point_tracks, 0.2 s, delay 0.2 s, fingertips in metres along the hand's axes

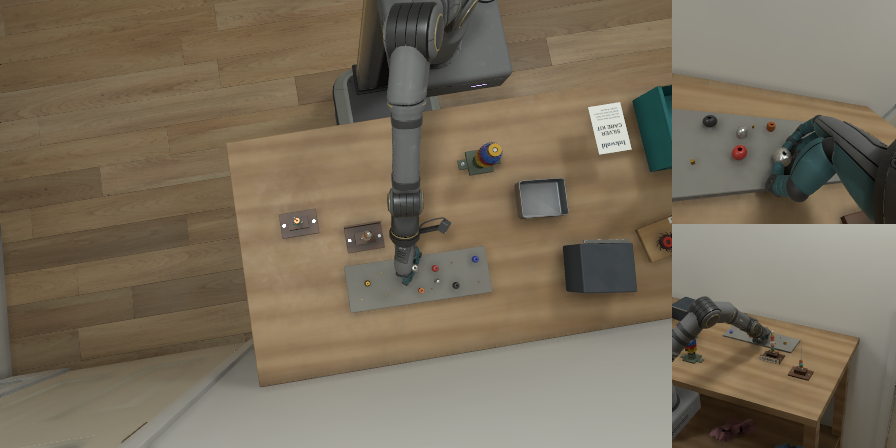R 186 107 995, 41 28 87, -41 91 -10, 9, tips 14 24 90, 15 53 92, 5 37 58. Base. Camera 1011, 0 -11 -99
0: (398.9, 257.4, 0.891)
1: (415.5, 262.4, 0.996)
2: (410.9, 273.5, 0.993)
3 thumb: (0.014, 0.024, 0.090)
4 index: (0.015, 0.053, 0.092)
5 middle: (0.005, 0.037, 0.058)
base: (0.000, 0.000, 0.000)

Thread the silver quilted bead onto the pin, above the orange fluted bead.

0: (399.5, 257.3, 0.884)
1: (415.4, 264.1, 0.989)
2: (412.1, 271.8, 0.987)
3 thumb: (0.015, 0.029, 0.088)
4 index: (0.016, 0.047, 0.090)
5 middle: (0.005, 0.037, 0.054)
